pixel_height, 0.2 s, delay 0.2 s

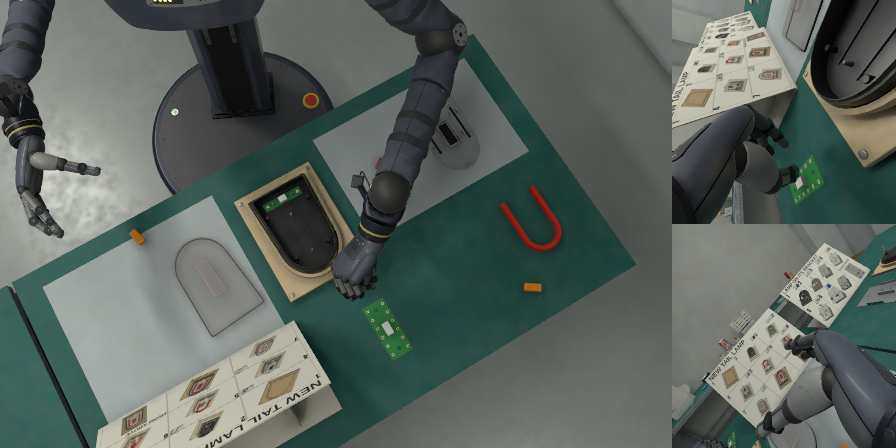R -441 1169 359, 88 14 -46, -46 -2 -89, 96, tips 15 -12 123, 21 106 124, 4 106 125, -13 107 122, -28 104 102. L 48 1363 240, 26 82 -51, 86 4 51, 14, tips 15 -27 125, 15 -68 125, 6 -43 74, -10 -40 66, -22 -39 60. Base. Camera 1426, 0 97 26, 100 0 0

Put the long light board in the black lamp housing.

R073199257 L385320048499500499499t500500500i500500500m500500500r500500500l500499499 B500500500
